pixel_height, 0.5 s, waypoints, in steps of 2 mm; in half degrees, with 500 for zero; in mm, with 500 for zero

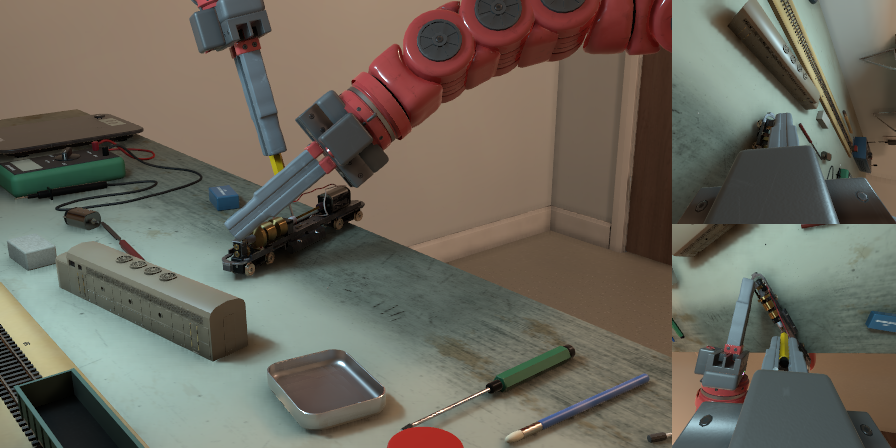R -67 187 800, 24 96 -15, -32 23 92, 10. L -91 240 712, -77 57 -27, -61 -78 11, 0. Camera 1140, -1 32 95, 100 3 0

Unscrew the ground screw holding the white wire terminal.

R269139478503510498491 L241225449500500500500
